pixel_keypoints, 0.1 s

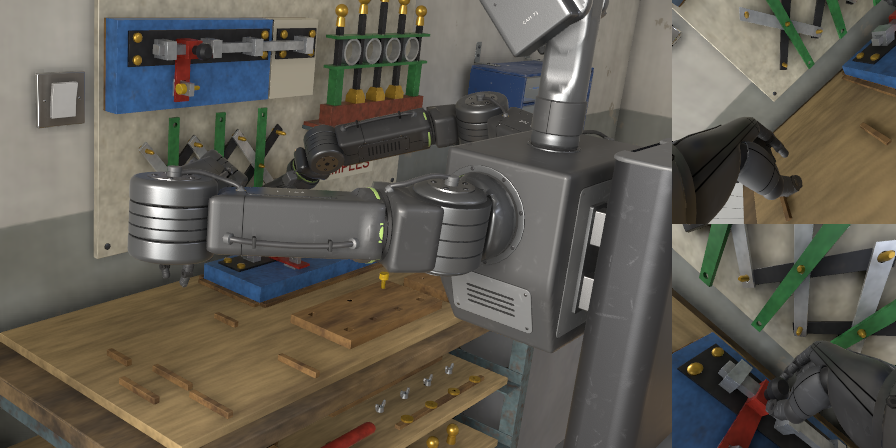R -125 3 1697, -12 94 32, -76 -30 58, 16, tips 13 19 105, 12 58 106, 6 37 53, -8 34 48, -18 35 44. L -249 79 1351, -8 95 30, 76 26 -60, 16, tips 13 -19 105, 13 -60 106, 5 -36 62, -8 -33 56, -18 -33 50. Base. Camera 636, 9 -95 -30

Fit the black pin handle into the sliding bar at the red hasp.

R442403498444496496429487498t500498500i500502500m500500500r500500500l500500500 L341464500346579501333571499t500500500i500500500m500500499r500500500l500500500 B500500500
